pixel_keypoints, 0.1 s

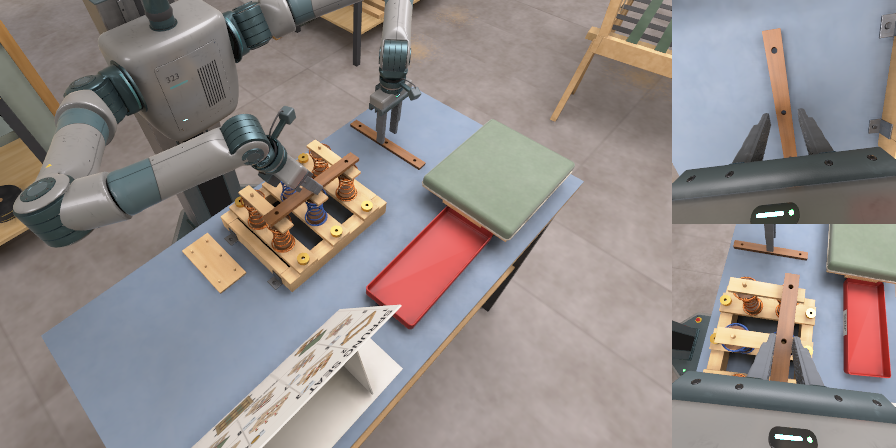R -58 -92 949, 38 20 90, 70 57 -43, 29. L 154 -272 1250, 3 58 81, -70 59 -40, 49. Base. Camera 1771, -2 -58 -82

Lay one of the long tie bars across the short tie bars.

R448420512469438508479450514 L553316500542373500557356500
